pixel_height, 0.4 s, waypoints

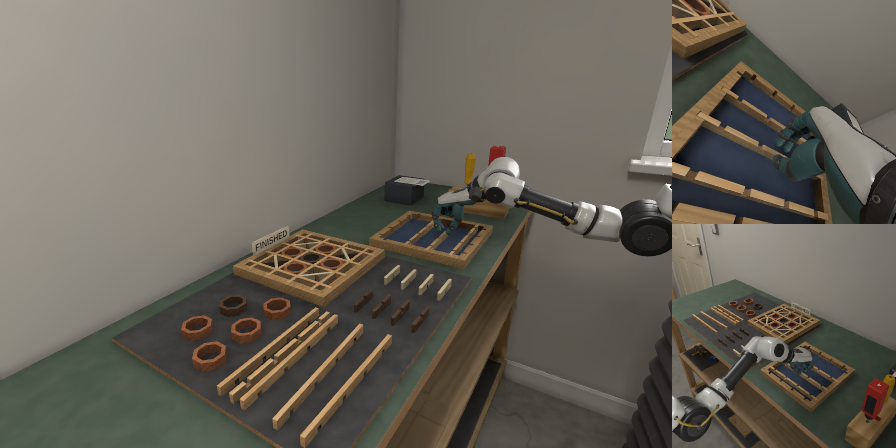R 298 427 1040, -9 98 16, -75 -17 63, 10, tips 15 34 124, 23 60 126, 6 60 125, -10 40 66, -21 39 60. Base. Camera 469, -1 36 93, 100 2 0

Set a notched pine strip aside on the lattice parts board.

R429225065498521496499t500501500i501499500m500500500r500499500l499500500 B500500500
